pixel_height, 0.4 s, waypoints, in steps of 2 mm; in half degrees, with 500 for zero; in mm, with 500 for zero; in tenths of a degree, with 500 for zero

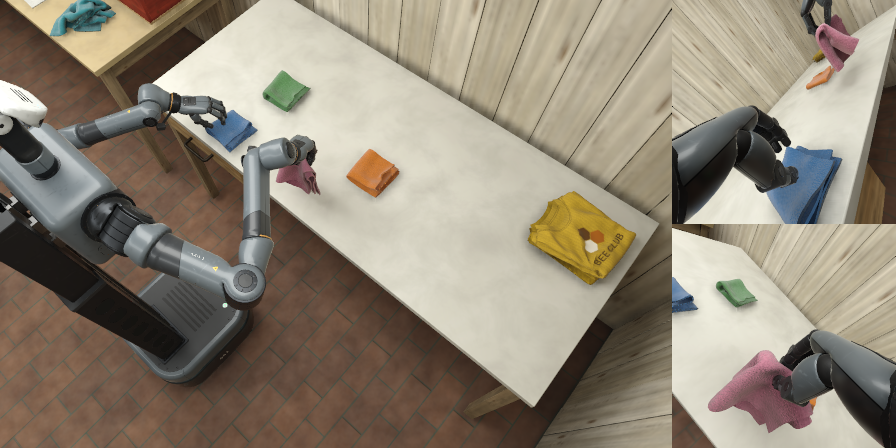R -162 1239 817, 0 100 1, 44 -1 90, 2, tips 23 43 121, 25 64 126, 6 59 125, -13 53 121. L -463 1334 1043, 36 93 6, -92 37 -13, 31, tips 17 -23 123, 26 -70 124, 6 -71 124, -15 -71 121. Base. Camera 2230, -4 90 44, 100 4 0

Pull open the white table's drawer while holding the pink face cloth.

R299160495500501500498t499527486i498476489m500489494r500500500 L207125446502492495499t500499500i500500500m500498500r500499500 B500500500
